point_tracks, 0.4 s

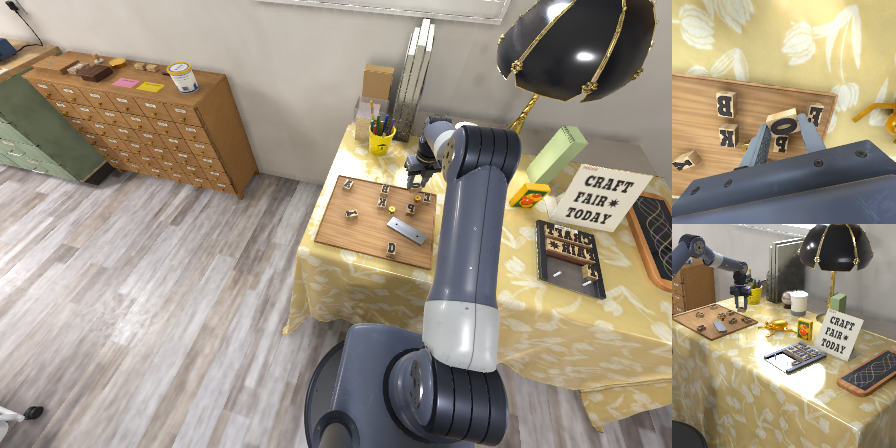R 284 -140 898, 0 55 84, 99 -13 8, 41. Base. Camera 751, 0 -56 -83
0: (425.2, 157.5, 0.798)
1: (406.9, 184.4, 0.896)
2: (423.4, 182.4, 0.901)
base: (0.000, 0.000, 0.000)

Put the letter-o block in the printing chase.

0: (462.3, 171.3, 0.762)
1: (439.3, 194.9, 0.867)
2: (455.9, 198.5, 0.858)
